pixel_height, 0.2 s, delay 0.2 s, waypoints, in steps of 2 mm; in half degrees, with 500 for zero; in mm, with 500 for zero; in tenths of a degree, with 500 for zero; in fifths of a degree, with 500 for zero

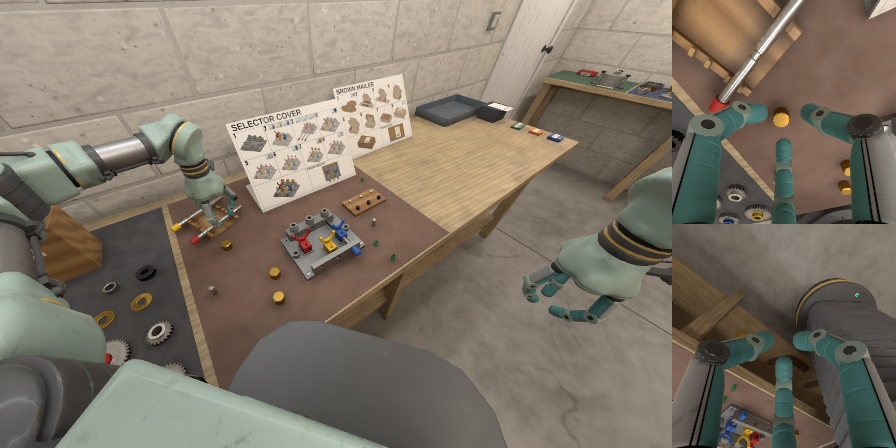R 380 385 181, 0 100 0, -69 0 -73, 23, tips 0 -20 147, 16 10 146, -16 9 146. L -340 460 470, 0 100 -1, 75 1 66, 38, tips 0 27 147, 24 -14 147, -24 -14 147. Base. Head 15 46. Camera 1378, 0 72 69, 100 0 0

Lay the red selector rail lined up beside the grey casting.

R546298496500500500501t500500500i501500501m499500501 L213213456500406501501t500500500i500500500m500500500 B500500500
